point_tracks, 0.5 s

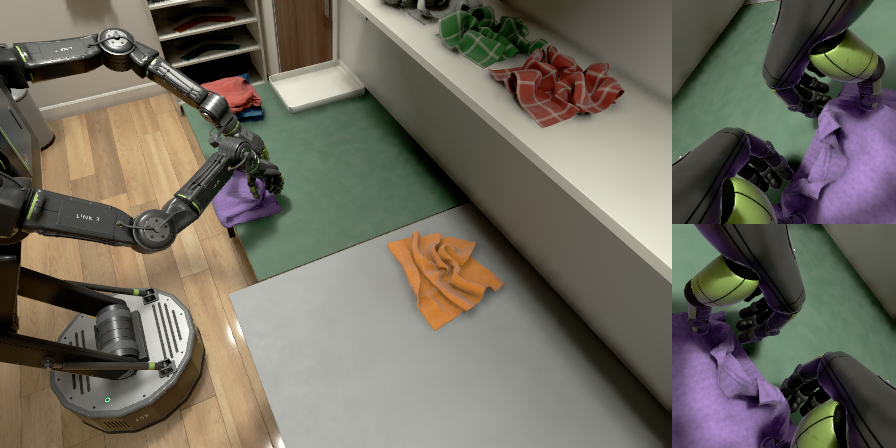R -220 -99 1332, -9 73 68, 63 -49 61, 34, tips 15 23 125, 21 73 126, 4 70 125, -13 74 122, -29 73 110. L -268 -176 1400, -15 64 75, -99 -10 -11, 33, tips 15 -23 124, 21 -71 126, 4 -71 125, -13 -75 123, -29 -74 110. Base. Camera 1803, 0 -65 -76
0: (260.4, 156.4, 1.251)
1: (254.6, 193.8, 1.316)
2: (267.8, 185.9, 1.349)
3: (0.015, 0.023, 0.125)
4: (0.021, 0.073, 0.126)
5: (0.004, 0.070, 0.125)
6: (-0.013, 0.074, 0.122)
7: (-0.029, 0.073, 0.110)
10: (249.8, 136.6, 1.309)
11: (241.1, 165.8, 1.397)
12: (258.1, 167.7, 1.403)
13: (0.015, -0.023, 0.124)
14: (0.021, -0.071, 0.126)
15: (0.004, -0.071, 0.125)
16: (-0.013, -0.075, 0.123)
17: (-0.029, -0.074, 0.110)
base: (0.000, 0.000, 0.000)

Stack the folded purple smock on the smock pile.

0: (264.6, 155.2, 1.256)
1: (256.9, 193.6, 1.317)
2: (273.2, 183.8, 1.357)
3: (0.015, 0.016, 0.124)
4: (0.021, 0.078, 0.126)
5: (0.004, 0.077, 0.125)
6: (-0.013, 0.078, 0.122)
7: (-0.028, 0.080, 0.109)
10: (254.4, 135.8, 1.313)
11: (243.2, 164.8, 1.400)
12: (264.6, 167.2, 1.407)
13: (0.015, -0.016, 0.124)
14: (0.021, -0.078, 0.125)
15: (0.004, -0.078, 0.125)
16: (-0.013, -0.078, 0.122)
17: (-0.028, -0.080, 0.110)
